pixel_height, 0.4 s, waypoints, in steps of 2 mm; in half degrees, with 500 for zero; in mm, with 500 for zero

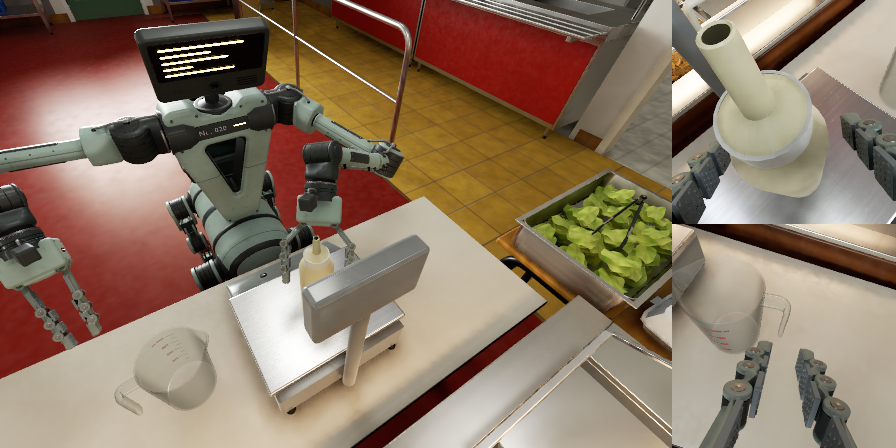R -423 548 256, 45 72 -53, -78 3 -63, 26. L -18 526 354, -2 68 -73, -100 1 4, 102. Camera 1460, 3 72 69, 100 -4 0

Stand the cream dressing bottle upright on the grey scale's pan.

R079330456 L316263478500500500500
